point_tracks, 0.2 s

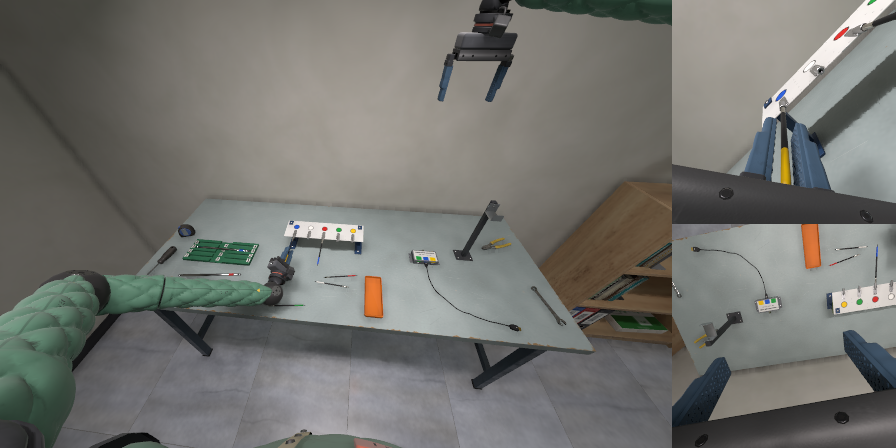R 328 -324 565, 0 74 67, -100 -3 3, 110. L -210 121 1000, 17 -69 70, 51 67 53, 16. Camera 879, 0 -74 -67
0: (486.4, 32.3, 0.485)
1: (491.3, 94.9, 0.563)
2: (438.8, 94.4, 0.568)
10: (278.4, 273.0, 0.916)
11: (290.4, 252.7, 1.010)
12: (285.3, 247.7, 0.990)

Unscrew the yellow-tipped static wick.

0: (486.4, 32.3, 0.485)
1: (491.3, 95.0, 0.563)
2: (438.8, 94.5, 0.568)
10: (278.2, 272.6, 0.915)
11: (288.9, 251.6, 1.007)
12: (287.0, 248.7, 0.994)
